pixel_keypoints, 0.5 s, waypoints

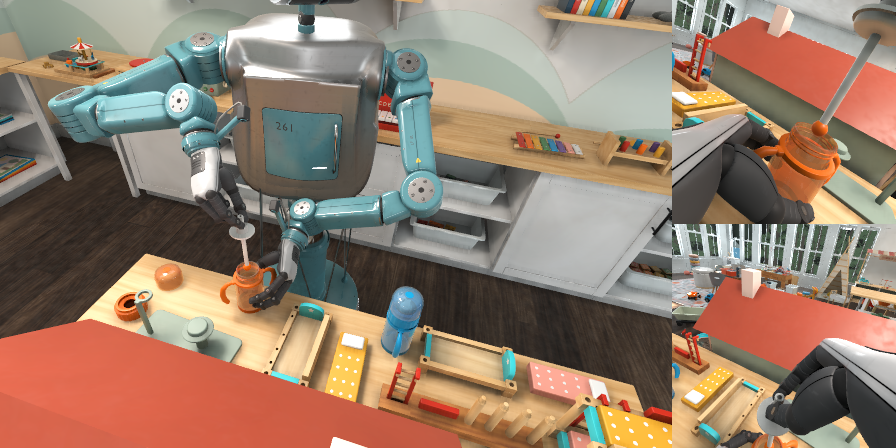R -175 -7 658, 47 74 48, -18 61 -77, 0, tips 15 36 124, 17 56 125, 6 45 63. L -184 142 778, -81 56 -13, -50 -57 65, 53, tips 15 -11 124, 21 -78 125, 4 -79 125. Base. Camera 1440, 7 -78 -63

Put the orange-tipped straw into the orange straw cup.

R372473589411537579407548581t501510497i501490496m500500500 L460548500410582494420611507t502469494i500519497m500512497 B500500500
